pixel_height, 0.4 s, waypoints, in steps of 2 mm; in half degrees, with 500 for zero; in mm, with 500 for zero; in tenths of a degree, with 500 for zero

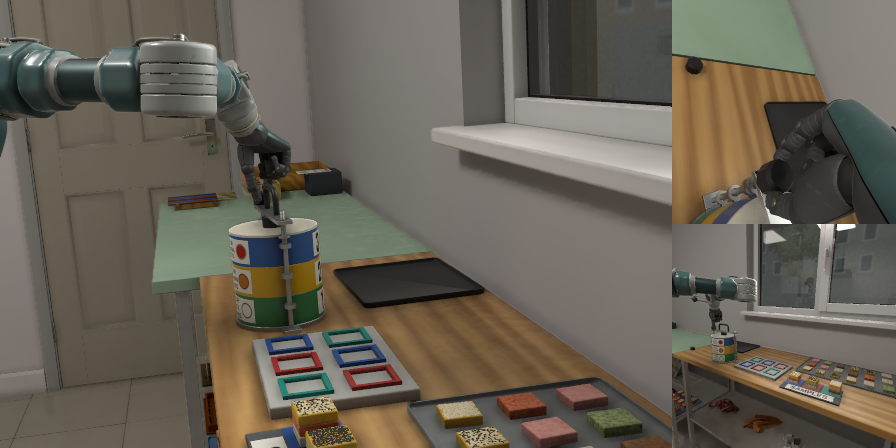R -149 221 1531, 0 100 0, 49 0 87, 13, tips 10 27 125, 19 66 125, 7 45 69, -10 41 63, -22 41 56. Base. Camera 1272, -1 18 98, 100 7 0

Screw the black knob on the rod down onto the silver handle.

R260191526500501500508t503495499i496506500m500500499r500500500l500500499 B501501500
